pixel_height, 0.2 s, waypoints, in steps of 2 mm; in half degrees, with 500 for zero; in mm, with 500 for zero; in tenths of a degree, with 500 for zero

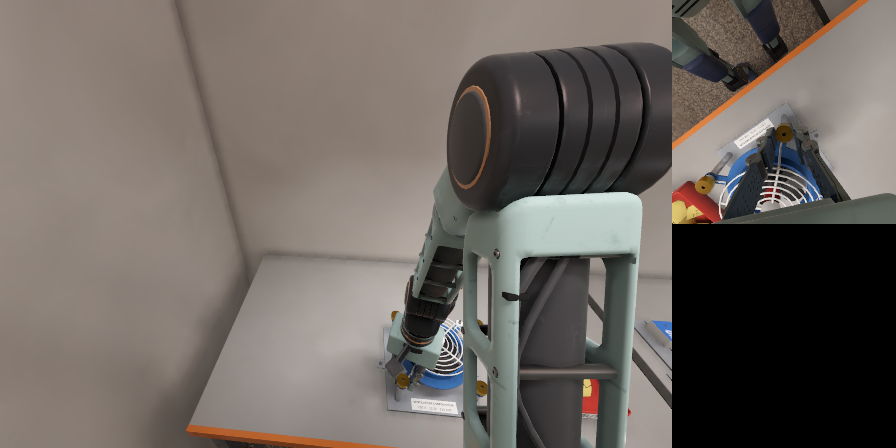R 155 657 308, 0 100 0, -90 0 43, 27. Base. Camera 1575, 0 58 81, 100 0 0

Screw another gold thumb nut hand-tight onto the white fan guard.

R403376459500559499492 B500500500
